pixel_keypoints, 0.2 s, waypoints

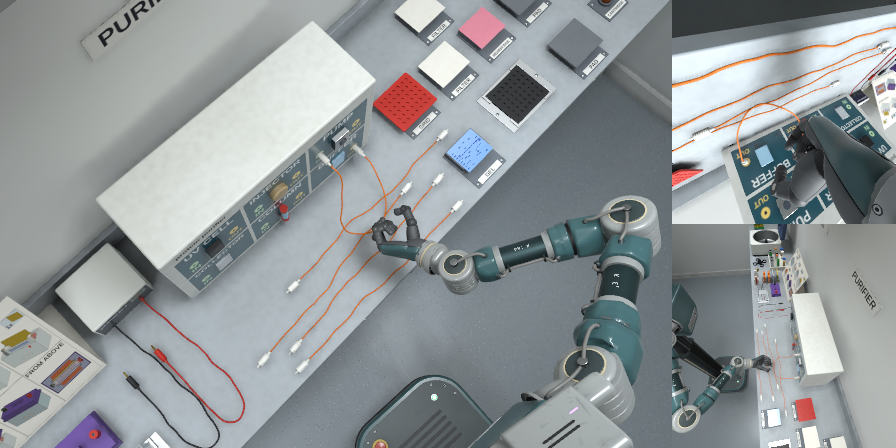R 111 -27 1432, -31 -88 36, -73 46 50, 14, tips 17 27 107, 17 67 108, 6 43 74, -10 40 66, -22 39 60. Base. Camera 1483, 1 -28 -96

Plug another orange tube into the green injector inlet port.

R552573486547494496536500492t500500500i499500500m500500500l500500500 B500500500
